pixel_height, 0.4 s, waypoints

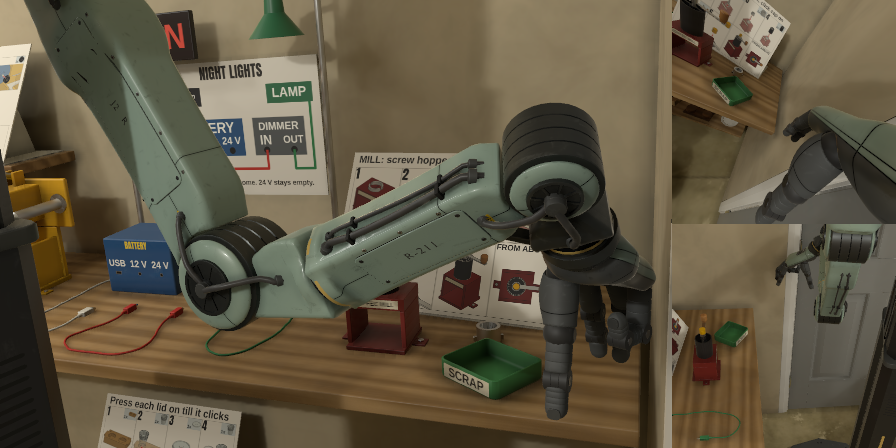R 215 335 640, 0 100 0, 63 0 78, 115, tips 19 -13 147, 30 125 149, 8 126 150, -13 49 80. Camera 494, -2 25 97, 100 8 0

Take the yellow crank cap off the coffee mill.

R585267265t500500500i500500500m500500500r500500500
